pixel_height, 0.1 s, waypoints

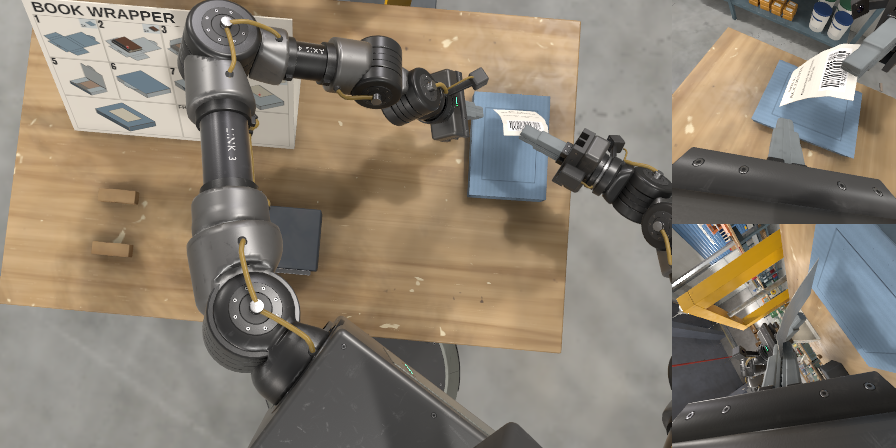R 323 1132 246, -84 17 52, -3 94 -34, 0. L 244 1182 296, 65 76 7, 11 1 -99, 0. Base. Camera 1270, 0 100 8, 100 0 0

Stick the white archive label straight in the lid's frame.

R526134130500501499499 L474112089500501501501 B500500500
